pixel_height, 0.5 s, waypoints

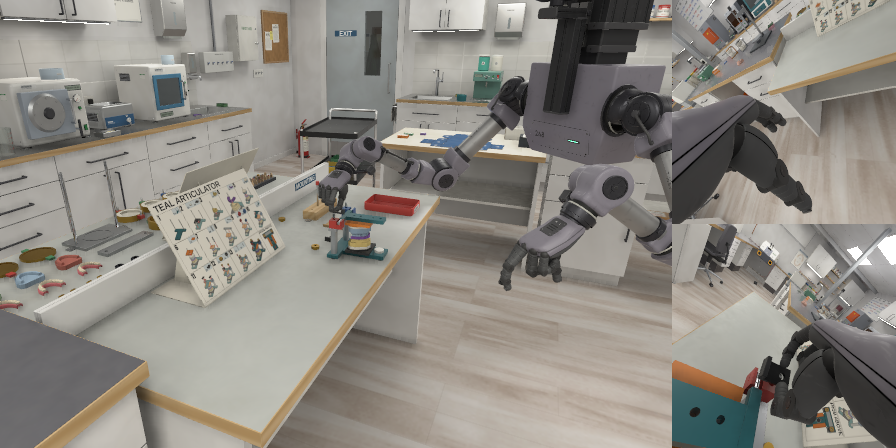R -9 493 1333, -15 96 -23, -47 -28 -84, 11, tips 15 27 109, 22 62 110, 5 45 63, -12 43 56, -28 40 50. L 392 436 795, 0 100 0, 98 0 19, 96, tips 15 10 124, 26 -103 125, 5 -104 125, -11 -40 66, -27 -37 59. Base. Camera 650, 0 37 93, 100 0 0

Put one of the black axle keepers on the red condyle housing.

R332213154508500496489t501509497i499492496m500500500r500500500l500500500 L531278214t500500500i500500500m500500500r500500500l500500500 B500500500
